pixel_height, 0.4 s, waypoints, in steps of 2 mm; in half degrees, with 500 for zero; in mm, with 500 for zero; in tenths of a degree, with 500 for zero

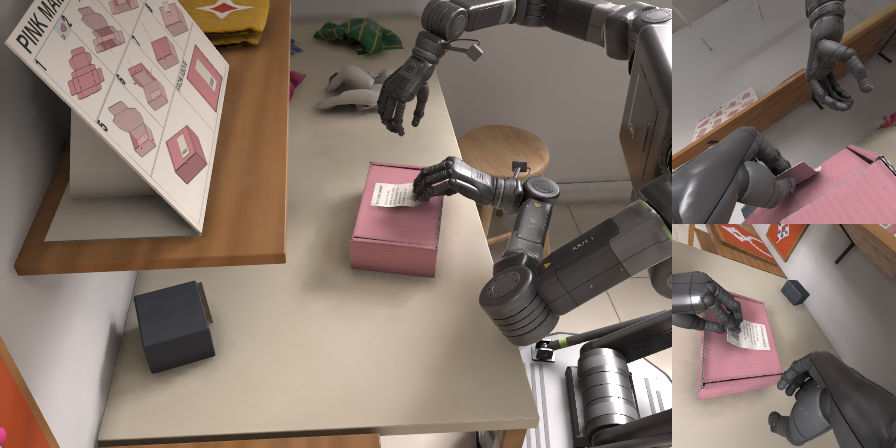R 129 807 1225, 0 100 0, -77 0 -64, 30, tips 15 25 124, 21 69 125, 4 69 125, -13 70 122, -27 72 109. L 145 848 1067, -85 50 16, 49 87 -9, 0, tips 15 -39 124, 21 -50 125, 4 -51 124, -12 -47 121, -27 -49 109. Base. Camera 1750, -2 66 75, 100 2 0

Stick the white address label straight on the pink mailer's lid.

R406124472500500500500t500500500i500500500m500500500r500500500l500499500 L420188449t501492497i499504498m499501500r500500501l500499500 B500500500
